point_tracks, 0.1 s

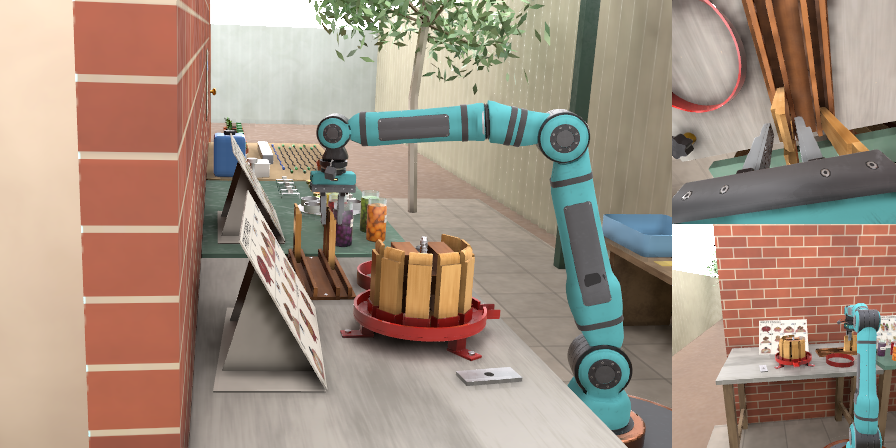R -12 -13 2053, -4 97 23, -99 0 -15, 30. Camera 594, 4 -97 -23
0: (332.2, 171.6, 2.025)
1: (340.1, 218.1, 2.057)
2: (320.6, 218.0, 2.049)

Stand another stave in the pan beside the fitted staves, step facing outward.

0: (332.1, 171.7, 2.026)
1: (334.4, 218.2, 2.055)
2: (326.2, 218.1, 2.051)
